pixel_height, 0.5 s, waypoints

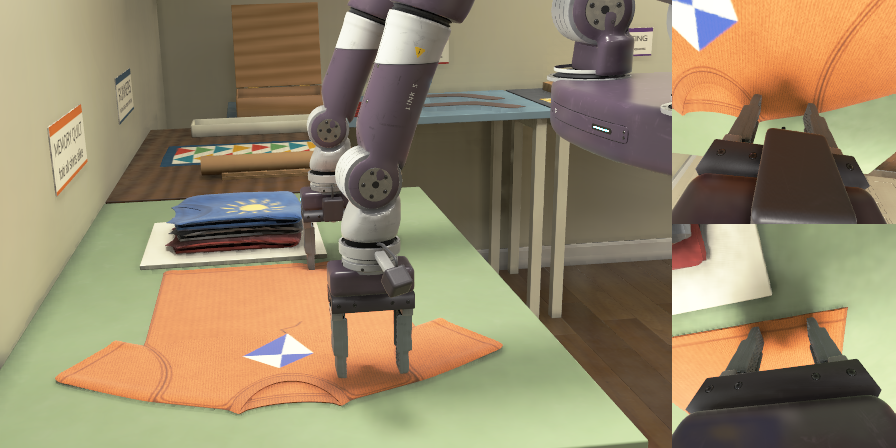R -19 441 1329, 0 100 0, 99 0 12, 62. L 30 429 905, 0 100 0, 99 0 11, 62. Base. Camera 456, -1 27 96, 100 3 0

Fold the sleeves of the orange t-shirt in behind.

R332260012500500499501 L370363023500500500500 B500500500
